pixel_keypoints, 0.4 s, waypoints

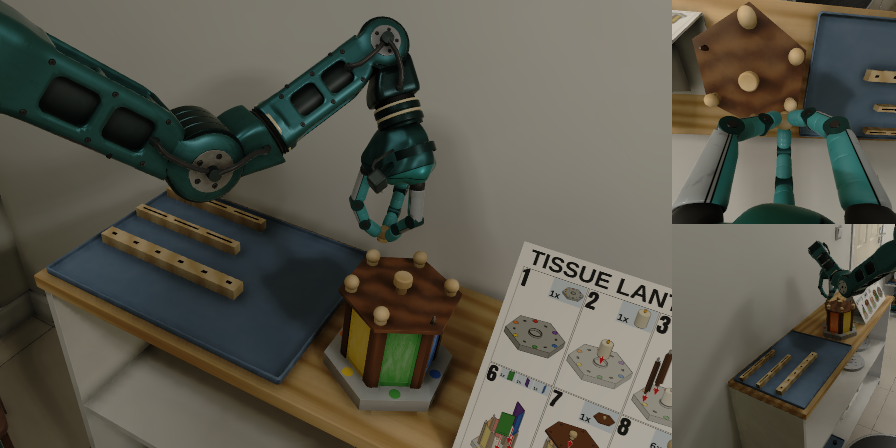R 70 5 788, -11 82 56, -59 -51 63, 11, tips 0 -12 151, 12 7 151, -13 7 151. Base. Camera 668, 8 -82 -57

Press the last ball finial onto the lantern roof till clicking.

R614463394605599390584561420t500530478i463479466m537479466 B500500500
